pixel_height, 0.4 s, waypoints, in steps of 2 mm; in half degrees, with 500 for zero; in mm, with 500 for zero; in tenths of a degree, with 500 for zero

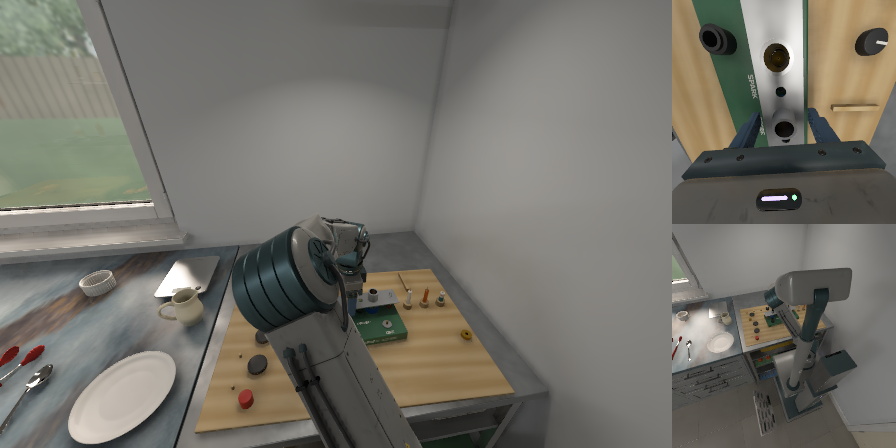R 36 551 537, 0 100 1, -18 -1 98, 68. Base. Camera 1539, 0 48 88, 100 0 0

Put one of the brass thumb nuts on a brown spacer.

R347297500500500500499 B500500500
